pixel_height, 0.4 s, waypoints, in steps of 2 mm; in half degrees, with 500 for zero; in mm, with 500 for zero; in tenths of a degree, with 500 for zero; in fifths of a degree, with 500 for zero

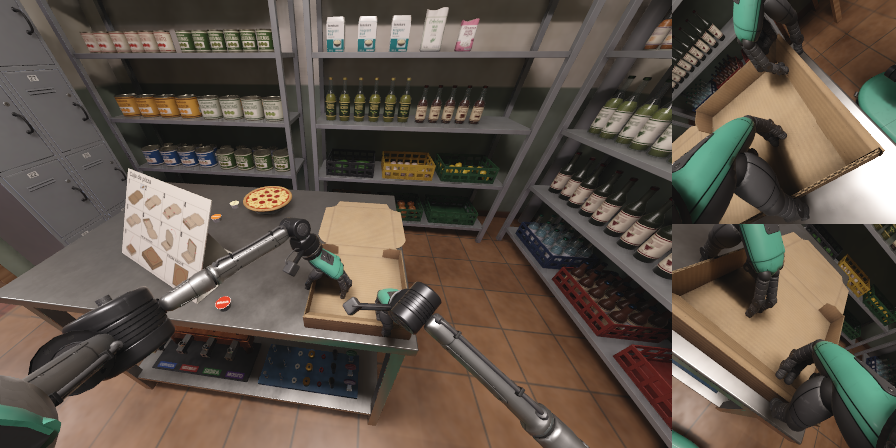R 115 530 287, 0 99 -11, 4 11 99, 25, tips 15 28 123, 23 68 125, 6 68 124, -10 40 62, -21 40 57. L -31 543 398, -16 99 2, -98 -17 10, 86, tips 15 5 124, 24 -98 125, 6 -94 125, -10 -40 65, -21 -40 58. Base. Head 7 35. Camera 1418, 0 61 79, 100 0 0

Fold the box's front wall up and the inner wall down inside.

R382326438460500501487t500502500i500498499m500500500r501500500l501499500 L324290434500500503499t500498501i500501501m500499501r500500499l500500500 B500500500
